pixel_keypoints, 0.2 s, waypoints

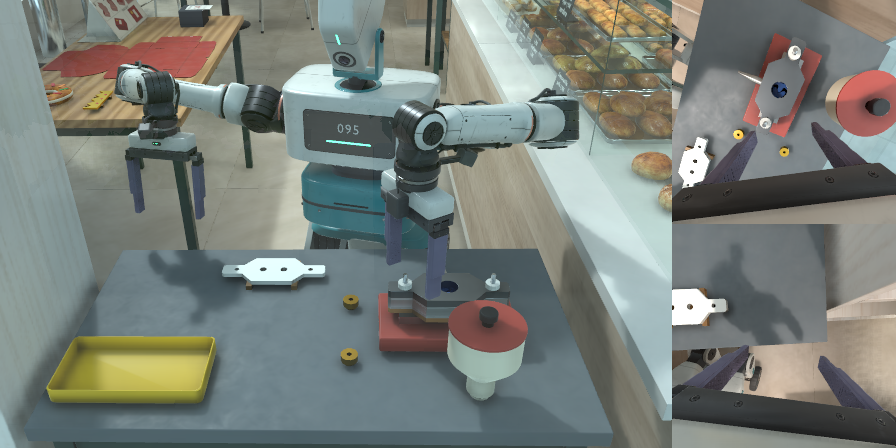R -354 -31 1402, -1 92 40, -97 -10 21, 128. L 126 80 1080, 2 86 52, 49 44 -75, 100. Base. Camera 788, -3 -85 -52

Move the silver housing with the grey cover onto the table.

R328396500 L594468504607592502574533507 B500500500
